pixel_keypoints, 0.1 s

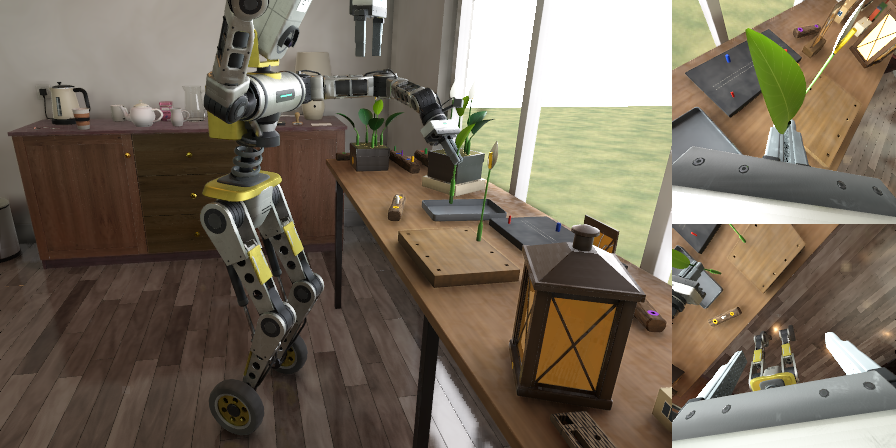R 76 -404 1104, -1 94 35, -37 33 -87, 110. L 342 -184 1341, 40 87 -28, -77 16 -62, 4. Base. Camera 1315, 1 -94 -35

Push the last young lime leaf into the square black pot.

R533157500540241500522241500 L587338532605388537608387534 B500500500
